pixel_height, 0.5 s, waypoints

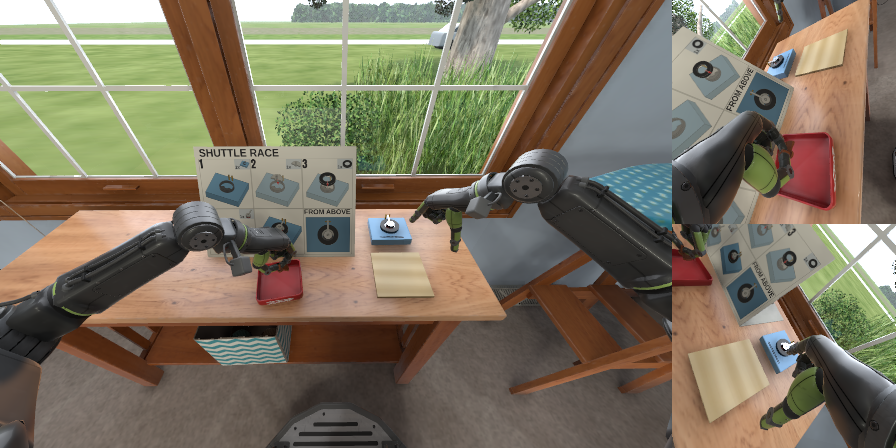R 227 371 377, 0 100 1, -59 -1 81, 72, tips 15 -12 123, 15 105 124, 6 44 74, -10 40 66, -21 39 59. L -137 446 330, 1 100 1, -74 1 -67, 0, tips 18 -37 106, 19 -53 108, 7 -45 63, -10 -43 56, -22 -42 51. Base. Camera 508, 0 68 74, 100 0 0

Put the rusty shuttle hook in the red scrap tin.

R431231136t501500500i500501500m500500500r500500500l500500500 L277268052500500500500t501497498i500504498m500500500r500500500l501501501 B500500500
